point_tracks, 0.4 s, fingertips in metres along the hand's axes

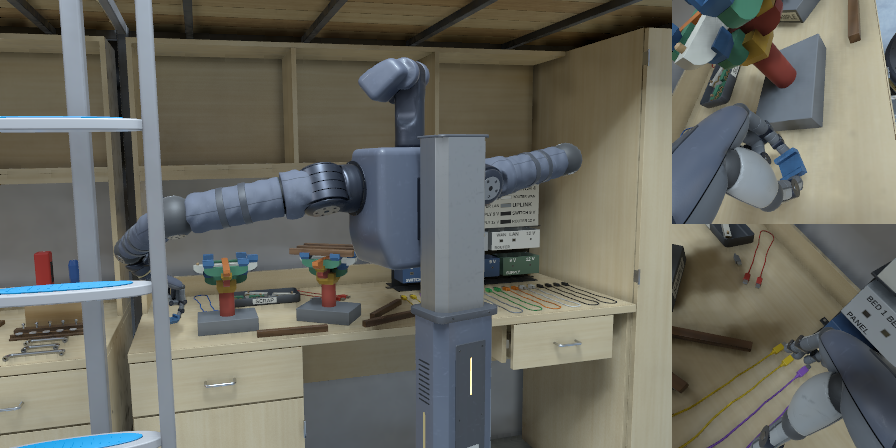R 322 114 1781, -8 99 -14, -67 5 74, 96, tips 15 -12 123, 21 106 124, 4 106 125, -13 107 122, -28 104 102. L -455 253 1517, 2 99 12, -71 10 -70, 15, tips 15 -25 124, 15 -67 126, 6 -43 69, -10 -41 61, -21 -40 55. Base. Camera 478, -2 -99 -11
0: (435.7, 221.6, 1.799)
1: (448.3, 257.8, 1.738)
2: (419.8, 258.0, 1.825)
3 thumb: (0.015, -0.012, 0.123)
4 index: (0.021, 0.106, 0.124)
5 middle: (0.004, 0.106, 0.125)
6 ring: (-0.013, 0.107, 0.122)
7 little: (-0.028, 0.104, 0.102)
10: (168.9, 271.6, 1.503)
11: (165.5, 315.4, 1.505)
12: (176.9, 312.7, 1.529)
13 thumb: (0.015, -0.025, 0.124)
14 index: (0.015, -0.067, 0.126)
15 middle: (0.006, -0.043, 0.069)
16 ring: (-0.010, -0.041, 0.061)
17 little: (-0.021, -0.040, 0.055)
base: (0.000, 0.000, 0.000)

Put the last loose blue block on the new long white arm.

0: (435.8, 221.6, 1.798)
1: (448.3, 257.8, 1.738)
2: (419.9, 258.0, 1.825)
10: (167.0, 234.7, 1.492)
11: (166.0, 278.4, 1.499)
12: (172.8, 277.2, 1.513)
13 thumb: (0.016, -0.030, 0.123)
14 index: (0.016, -0.062, 0.124)
15 middle: (0.006, -0.043, 0.070)
16 ring: (-0.010, -0.041, 0.062)
